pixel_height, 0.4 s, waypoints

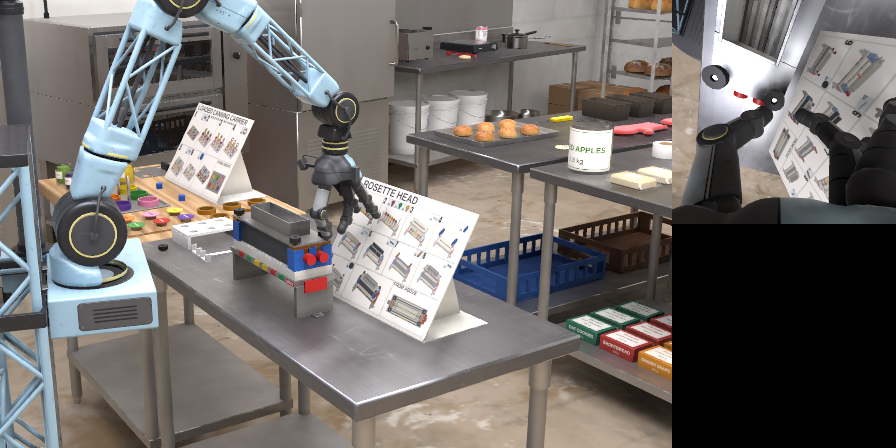R -4 640 2103, -1 100 0, 61 0 79, 30, tips 0 -28 176, 30 125 157, 0 26 178, -30 122 159. Base. Camera 841, 0 29 96, 100 0 0

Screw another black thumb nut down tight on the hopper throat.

R314227202500500499499t500502499i500499500m500500500r500503497 B500500500
